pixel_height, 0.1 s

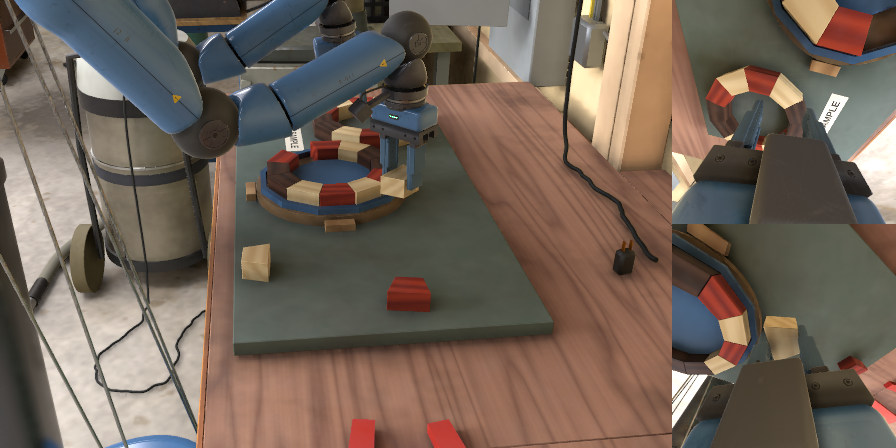R 102 541 1148, 1 100 0, 75 -1 -66, 38. L 16 531 1489, 11 99 4, -99 11 -13, 57. Base. Camera 657, 0 48 88, 100 1 0

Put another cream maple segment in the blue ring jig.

R380165116500504501462 L337089125501499501500
